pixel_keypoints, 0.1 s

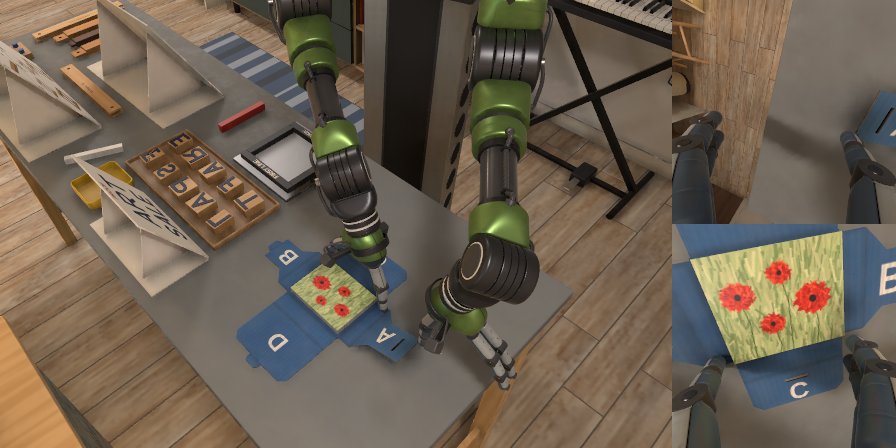R 42 97 1014, -6 58 82, -59 -68 44, 126, tips 0 -75 145, 12 74 147, -12 73 147. L 199 208 851, 23 76 61, -76 -25 60, 126, tips 0 73 147, 12 -74 147, -12 -74 147. Base. Camera 845, -3 -67 -74

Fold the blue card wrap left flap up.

R528526502545621505498535502t500497499i500500500m500500500 L611598487579650490663705489t500509496 B500500500
